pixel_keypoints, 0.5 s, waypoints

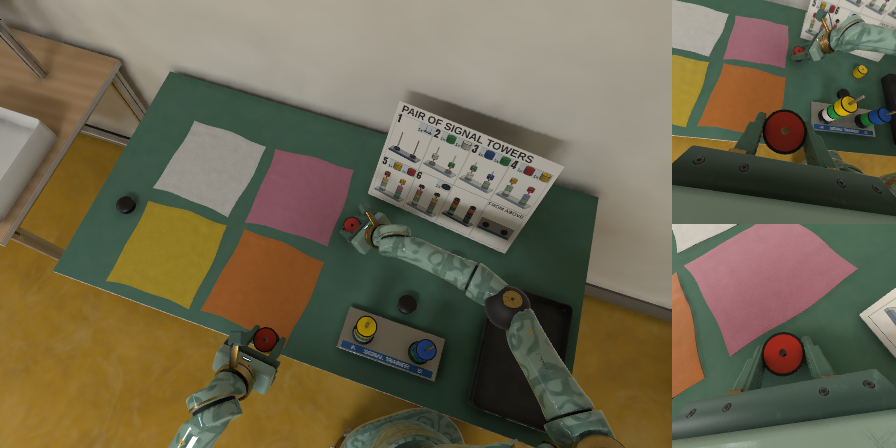R 42 6 1241, -48 -17 86, 67 -70 24, 49. L -140 234 906, 27 -31 91, 91 38 -15, 49. Base. Camera 2005, 0 -35 -94

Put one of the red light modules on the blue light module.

R539513487508511488522489487 L404721500445677500418658499 B500500500
